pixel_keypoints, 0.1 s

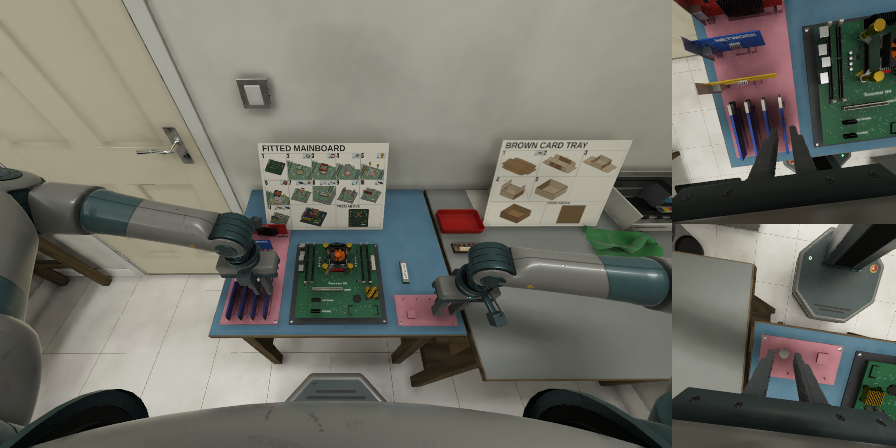R 296 236 670, 0 62 79, -100 1 0, 35. L -200 180 675, 0 62 79, 100 -1 0, 22. Base. Head 0 52. Camera 721, 0 -61 -79

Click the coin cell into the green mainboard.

R620605524614629521594630521 L415565500 B500500500
